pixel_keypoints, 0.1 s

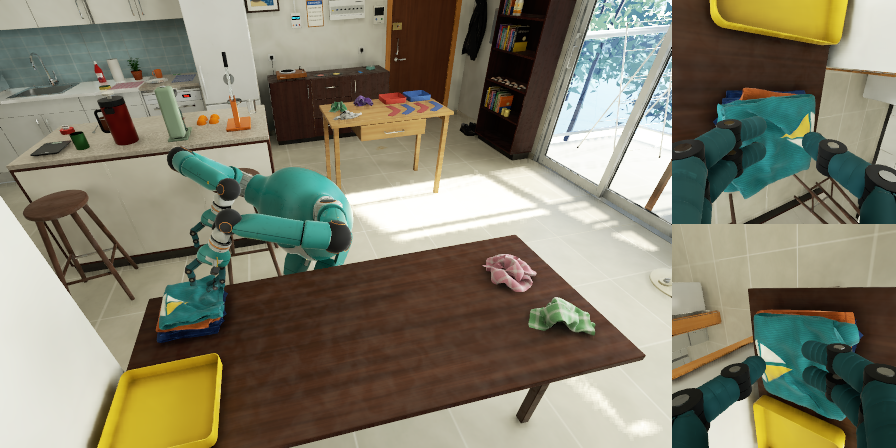R -452 73 1178, -48 78 40, 85 30 44, 29, tips 0 -23 145, 12 22 147, -12 22 147. L -401 178 1028, -47 78 41, -85 -28 -45, 28, tips 0 23 145, 12 -22 147, -12 -22 147. Base. Camera 959, -5 -82 -58

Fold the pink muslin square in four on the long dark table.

R380489500363528502375532498t500499501i500500500m500501500 L379542500357584498376589502t500501500i500500500m500500500 B497506504
